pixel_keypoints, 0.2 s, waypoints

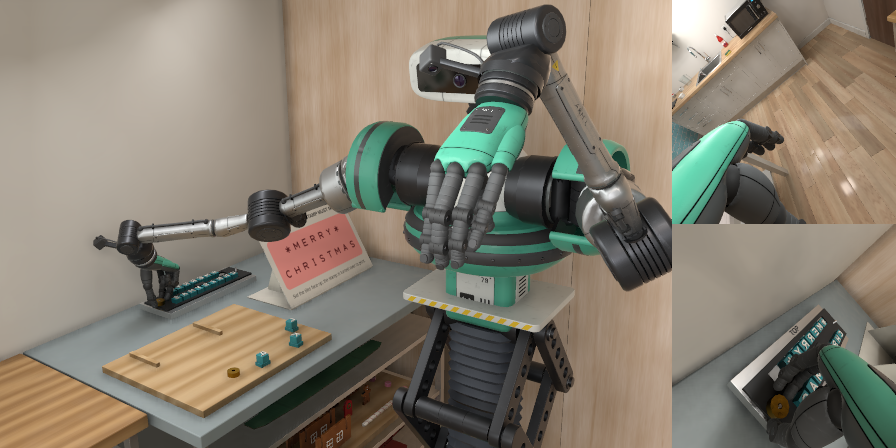R -441 186 1792, 4 96 29, 36 -28 89, 28, tips 13 23 124, 24 68 124, 6 66 125, -10 40 58, -22 40 53. L 129 13 738, 3 95 30, 61 -25 75, 96, tips 15 12 123, 21 -106 124, 4 -106 125, -13 -107 122, -28 -104 102. Base. Camera 728, -3 -96 -29

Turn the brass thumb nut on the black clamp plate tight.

R318543500319616499327605500t500500500i501500501m500500500r500501500l500500500 L626344500 B500500500
